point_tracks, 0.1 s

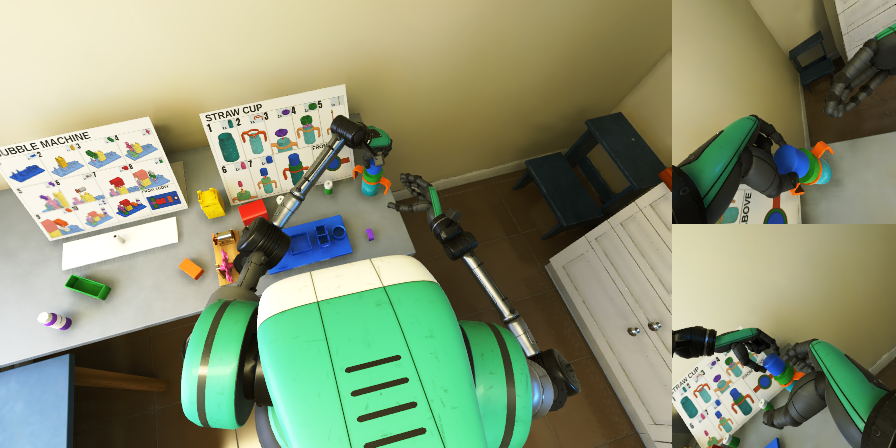R 171 -89 1008, -88 -25 39, 41 -81 41, 81, tips 15 -1 124, 21 95 125, 4 95 125, -13 95 122, -27 93 108. L 116 -185 1076, -2 43 90, -79 54 -27, 26, tips 14 -18 124, 15 -73 125, 7 -45 62, -10 -43 56, -22 -42 51. Base. Camera 1849, 0 -44 -90
0: (441.7, 200.5, 0.961)
1: (391.2, 205.2, 0.987)
2: (404.0, 176.3, 1.029)
3: (0.015, -0.001, 0.124)
4: (0.021, 0.095, 0.125)
5: (0.004, 0.095, 0.125)
6: (-0.013, 0.095, 0.122)
7: (-0.027, 0.093, 0.108)
10: (379.9, 132.6, 0.968)
11: (368.7, 163.4, 1.070)
12: (380.7, 155.6, 1.082)
13: (0.014, -0.018, 0.124)
14: (0.015, -0.073, 0.125)
15: (0.007, -0.045, 0.062)
16: (-0.010, -0.043, 0.056)
17: (-0.022, -0.042, 0.051)
base: (0.000, 0.000, 0.000)

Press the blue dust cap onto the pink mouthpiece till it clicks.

0: (441.6, 200.5, 0.961)
1: (391.1, 205.2, 0.987)
2: (404.0, 176.2, 1.029)
6: (-0.013, 0.096, 0.122)
7: (-0.028, 0.096, 0.107)
10: (379.6, 134.6, 0.976)
11: (370.5, 163.7, 1.080)
12: (378.4, 158.6, 1.088)
13: (0.017, -0.046, 0.117)
14: (0.019, -0.045, 0.117)
